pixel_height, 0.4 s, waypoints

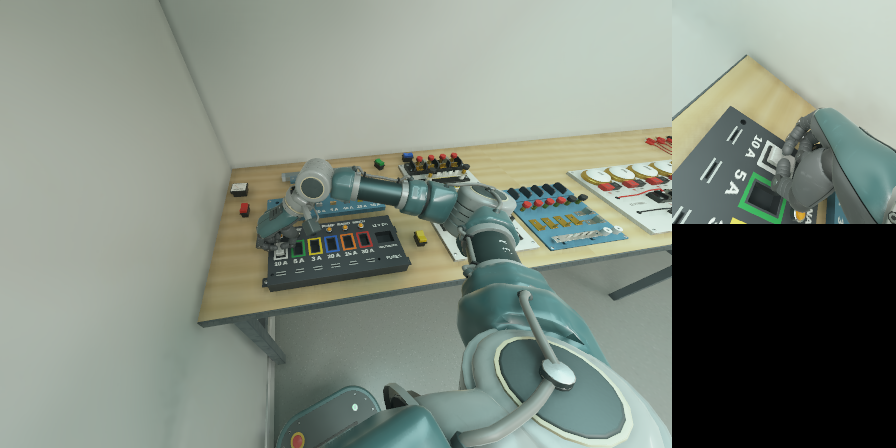R -144 475 328, -1 100 -2, -99 -1 -16, 0, tips 18 37 104, 19 57 105, 6 44 70, -10 40 62, -21 39 56. Base. Camera 515, 0 75 66, 100 0 0

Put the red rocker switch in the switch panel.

R269233057500499498518t499487502i497513502m500500504r499501504l500500503 B500500500
